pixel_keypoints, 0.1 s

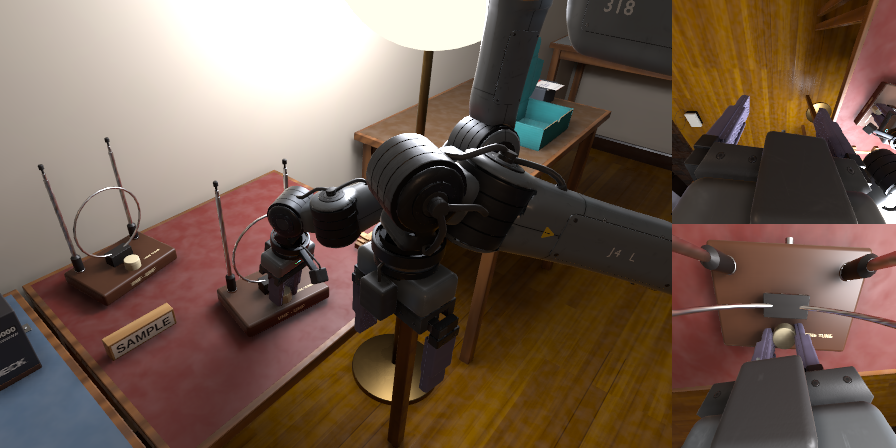R -103 133 951, -15 74 66, 64 -44 63, 31. L 68 136 541, 0 83 56, -62 -45 65, 94. Base. Camera 698, 0 -83 -56

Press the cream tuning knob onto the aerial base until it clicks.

R451534497435612492458586502 L569555500 B500500500
